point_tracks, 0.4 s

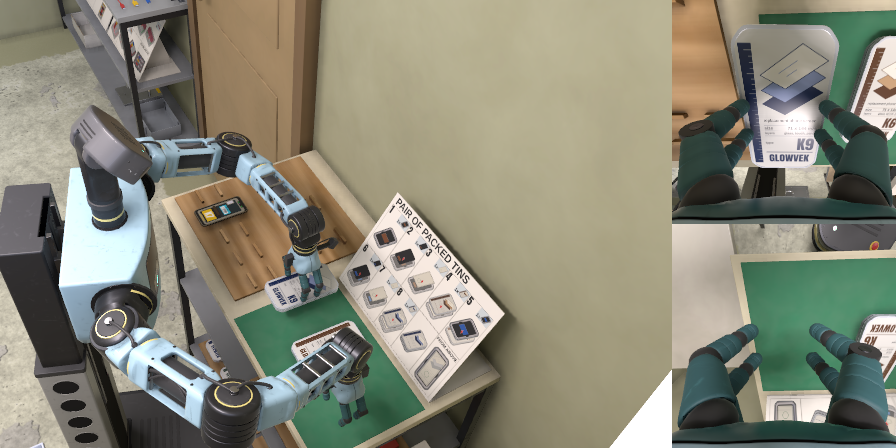R 12 396 1522, -7 68 73, -49 -66 57, 52, tips 19 -34 131, 19 34 131, -19 34 131, -19 -34 131. L -86 147 1763, -8 68 73, 48 67 -57, 71, tips 19 44 131, 19 -44 131, -19 -44 131, -19 44 131. Base. Camera 1474, 7 -68 -73
0: (345.2, 375.4, 1.435)
1: (348.9, 417.5, 1.502)
2: (332.6, 390.7, 1.543)
3: (0.019, -0.034, 0.131)
4: (0.019, 0.034, 0.131)
5: (-0.019, 0.034, 0.131)
6: (-0.019, -0.034, 0.131)
10: (303.3, 250.3, 1.675)
11: (309.4, 294.2, 1.737)
12: (293.2, 268.3, 1.789)
13: (0.019, 0.044, 0.131)
14: (0.019, -0.044, 0.131)
15: (-0.019, -0.044, 0.131)
16: (-0.019, 0.044, 0.131)
base: (0.000, 0.000, 0.000)

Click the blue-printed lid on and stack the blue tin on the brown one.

0: (345.2, 375.6, 1.434)
1: (348.9, 417.6, 1.502)
2: (332.6, 390.9, 1.543)
10: (310.1, 263.4, 1.649)
11: (315.2, 305.4, 1.714)
12: (301.2, 283.2, 1.758)
13: (0.019, 0.025, 0.129)
14: (0.019, -0.011, 0.126)
15: (-0.019, -0.011, 0.125)
16: (-0.019, 0.010, 0.125)
